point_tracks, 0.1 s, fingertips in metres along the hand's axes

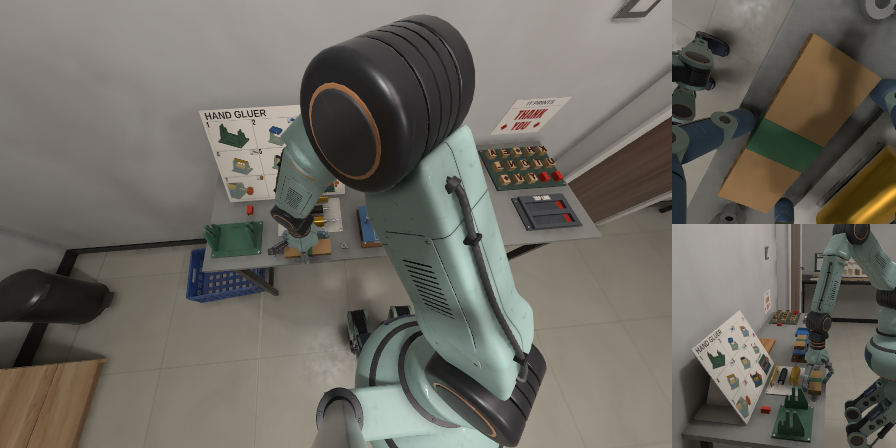R -94 77 720, 1 44 90, -9 -90 44, 107, tips 0 -33 146, 66 38 147, -65 38 147. Base. Camera 703, 0 -44 -90
0: (300.4, 231.9, 0.612)
1: (306.5, 266.2, 0.693)
2: (305.1, 229.0, 0.748)
3 thumb: (0.000, -0.033, 0.146)
4 index: (0.066, 0.038, 0.147)
5 middle: (-0.065, 0.038, 0.147)
base: (0.000, 0.000, 0.000)

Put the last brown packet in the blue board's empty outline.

0: (300.4, 231.9, 0.612)
1: (306.5, 264.7, 0.695)
2: (305.2, 230.3, 0.746)
3 thumb: (0.000, -0.028, 0.147)
4 index: (0.062, 0.036, 0.148)
5 middle: (-0.061, 0.035, 0.148)
